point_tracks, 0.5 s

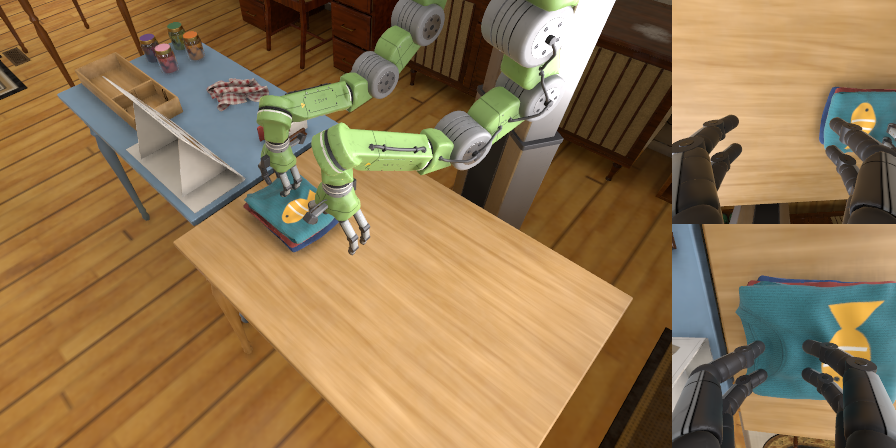R -155 -114 1215, -6 57 82, 71 60 -37, 41, tips 19 -28 147, 18 29 146, -18 29 147, -18 -28 146. L 5 12 974, 1 57 82, -71 -57 41, 101, tips 18 59 147, 18 -59 147, -18 -58 147, -18 59 147. Base. Camera 972, -4 -63 -78
0: (277.3, 152.2, 1.117)
1: (272.5, 176.2, 1.226)
2: (286.9, 188.4, 1.204)
3: (0.019, -0.028, 0.147)
4: (0.018, 0.029, 0.146)
5: (-0.018, 0.029, 0.147)
6: (-0.018, -0.028, 0.146)
10: (336.7, 194.9, 0.876)
11: (318.5, 213.0, 0.999)
12: (357.0, 244.1, 0.949)
13: (0.018, 0.059, 0.147)
14: (0.018, -0.059, 0.147)
15: (-0.018, -0.058, 0.147)
16: (-0.018, 0.059, 0.147)
base: (0.000, 0.000, 0.000)

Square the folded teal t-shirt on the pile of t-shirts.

0: (279.6, 146.3, 1.125)
1: (276.9, 173.0, 1.231)
2: (287.2, 181.5, 1.214)
3: (0.019, -0.018, 0.147)
4: (0.018, 0.020, 0.146)
5: (-0.018, 0.019, 0.147)
6: (-0.018, -0.020, 0.146)
10: (310.9, 177.9, 0.911)
11: (298.2, 199.1, 1.031)
12: (329.8, 224.9, 0.988)
13: (0.018, 0.053, 0.147)
14: (0.018, -0.049, 0.146)
15: (-0.018, -0.049, 0.147)
16: (-0.018, 0.050, 0.147)
